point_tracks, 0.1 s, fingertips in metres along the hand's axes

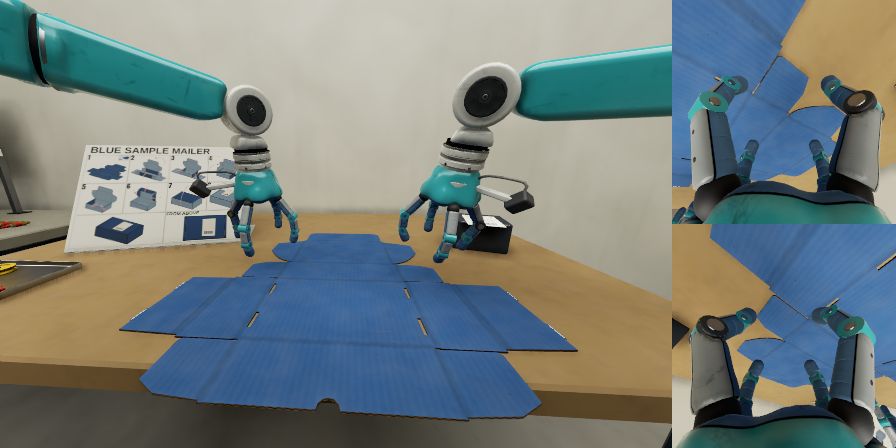R 169 26 388, -7 86 50, -98 -16 13, 79, tips 0 -46 123, 47 0 123, 0 46 123, -46 0 123. L -137 21 436, 2 91 41, -98 -6 19, 100, tips 0 57 124, 56 0 124, 0 -56 123, -56 0 124. Base. Head 0 14. Camera 207, 0 -97 -25
0: (456.1, 170.2, 0.328)
1: (462.5, 243.0, 0.381)
2: (403.3, 233.6, 0.394)
3 thumb: (0.000, -0.046, 0.123)
4 index: (0.047, 0.000, 0.123)
5 middle: (0.000, 0.046, 0.123)
6 ring: (-0.046, 0.000, 0.123)
10: (254.1, 171.7, 0.387)
11: (236.7, 231.5, 0.447)
12: (293.6, 236.0, 0.425)
13 thumb: (0.000, 0.057, 0.124)
14 index: (0.056, 0.000, 0.124)
15 middle: (0.000, -0.056, 0.123)
16 ring: (-0.056, 0.000, 0.124)
base: (0.000, 0.000, 0.000)
head: (0.001, 0.249)

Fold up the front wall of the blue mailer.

0: (448.7, 168.8, 0.290)
1: (449.2, 252.0, 0.344)
2: (385.9, 233.2, 0.362)
10: (280.0, 175.5, 0.388)
11: (258.4, 235.6, 0.447)
12: (316.5, 242.8, 0.410)
13 thumb: (0.000, 0.060, 0.123)
14 index: (0.059, 0.000, 0.124)
15 middle: (0.000, -0.059, 0.123)
16 ring: (-0.059, 0.000, 0.123)
